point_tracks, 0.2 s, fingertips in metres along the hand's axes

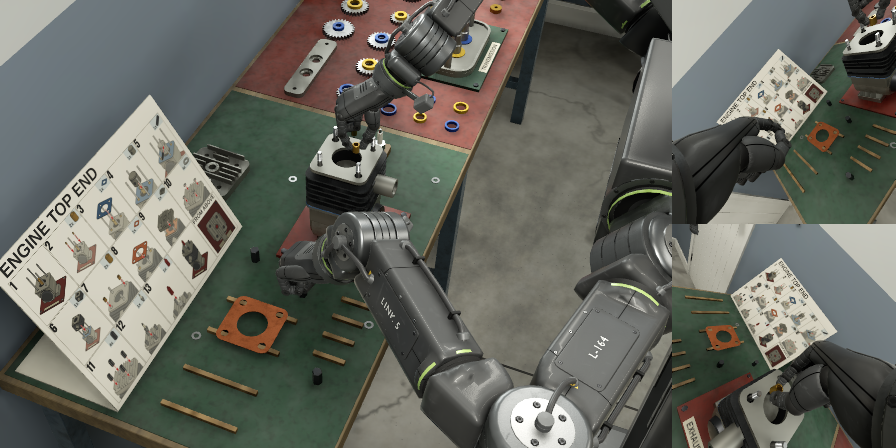R 31 -128 1351, -1 68 73, -100 3 -5, 2, tips 13 29 104, 13 48 105, 5 38 54, -8 35 48, -18 34 44. L -32 90 1125, 0 69 73, 80 44 -41, 0, tips 28 -65 79, 24 -92 102, 5 -34 54, -8 -32 49, -18 -32 46. Base. Camera 1954, 1 -68 -73
0: (357.2, 82.2, 1.263)
1: (361.5, 142.5, 1.352)
2: (347.8, 142.9, 1.351)
3 thumb: (0.013, 0.029, 0.104)
4 index: (0.013, 0.048, 0.105)
5 middle: (0.005, 0.038, 0.054)
6 ring: (-0.008, 0.035, 0.048)
7 little: (-0.018, 0.034, 0.044)
10: (309.2, 229.5, 1.038)
11: (316.8, 294.9, 1.121)
12: (305.0, 287.7, 1.129)
13 thumb: (0.028, -0.065, 0.079)
14 index: (0.024, -0.092, 0.102)
15 middle: (0.005, -0.034, 0.054)
16 ring: (-0.008, -0.032, 0.049)
17 little: (-0.018, -0.032, 0.046)
base: (0.000, 0.000, 0.000)

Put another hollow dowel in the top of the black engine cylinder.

0: (359.4, 92.0, 1.264)
1: (363.1, 152.0, 1.352)
2: (350.5, 152.3, 1.351)
3 thumb: (0.014, 0.037, 0.102)
4 index: (0.014, 0.041, 0.103)
10: (309.3, 229.3, 1.038)
11: (316.9, 294.8, 1.121)
12: (305.0, 287.6, 1.130)
14 index: (0.024, -0.093, 0.102)
16 ring: (-0.008, -0.031, 0.049)
